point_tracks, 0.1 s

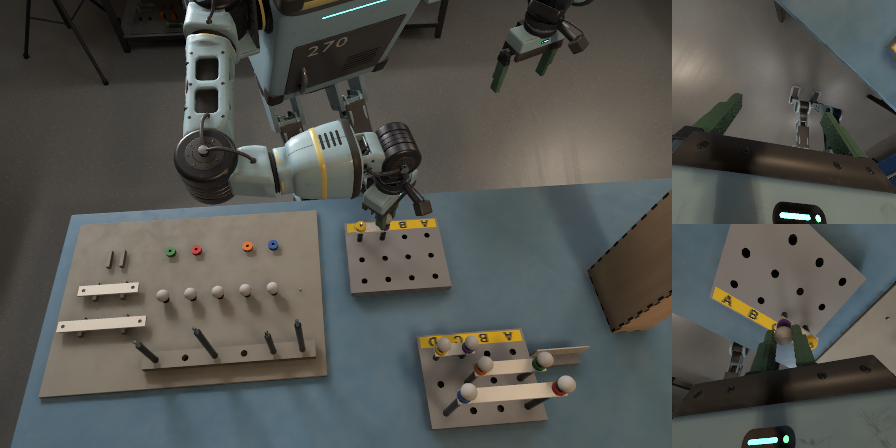R 102 -14 970, 0 53 85, -64 65 -41, 23. L 394 -316 1014, 0 53 85, -90 37 -23, 110. Base. Camera 923, 0 -53 -85
0: (390.2, 180.9, 0.869)
1: (390.9, 209.7, 0.979)
2: (378.4, 223.1, 0.961)
10: (538.7, 27.0, 0.912)
11: (493.3, 85.3, 0.999)
12: (542.2, 67.3, 1.029)
base: (0.000, 0.000, 0.000)

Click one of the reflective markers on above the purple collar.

0: (390.2, 180.3, 0.865)
1: (387.3, 212.6, 0.971)
2: (381.5, 218.9, 0.963)
10: (539.0, 27.2, 0.911)
11: (493.5, 85.5, 0.998)
12: (542.4, 67.5, 1.028)
